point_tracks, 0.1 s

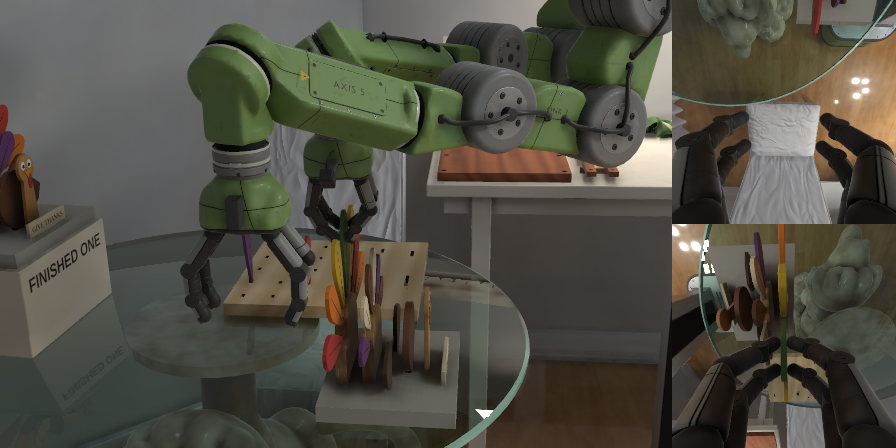R 11 4 1261, 7 84 53, -99 -2 16, 5, tips 18 -11 147, 18 11 147, -18 11 147, -18 -10 147. L -92 87 968, 3 94 33, 99 2 -15, 79, tips 18 48 147, 18 -47 147, -18 -47 147, -18 47 147. Base. Camera 651, -3 -95 -32
0: (337.0, 150.2, 1.197)
1: (351.7, 225.9, 1.259)
2: (333.8, 225.5, 1.263)
3: (0.018, -0.011, 0.147)
4: (0.018, 0.011, 0.147)
5: (-0.018, 0.011, 0.147)
6: (-0.018, -0.010, 0.147)
10: (243.3, 198.0, 0.929)
11: (295.2, 305.4, 0.961)
12: (206.2, 302.2, 0.976)
13: (0.018, 0.048, 0.147)
14: (0.018, -0.047, 0.147)
15: (-0.018, -0.047, 0.147)
16: (-0.018, 0.047, 0.147)
base: (0.000, 0.000, 0.000)

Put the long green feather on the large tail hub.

0: (336.9, 150.2, 1.197)
1: (355.8, 226.0, 1.258)
2: (329.5, 225.5, 1.264)
3: (0.018, -0.019, 0.147)
4: (0.018, 0.019, 0.147)
5: (-0.018, 0.019, 0.147)
6: (-0.018, -0.019, 0.147)
10: (243.5, 197.9, 0.929)
11: (295.7, 305.3, 0.961)
12: (205.9, 302.1, 0.976)
13: (0.018, 0.047, 0.147)
14: (0.018, -0.048, 0.146)
15: (-0.018, -0.048, 0.147)
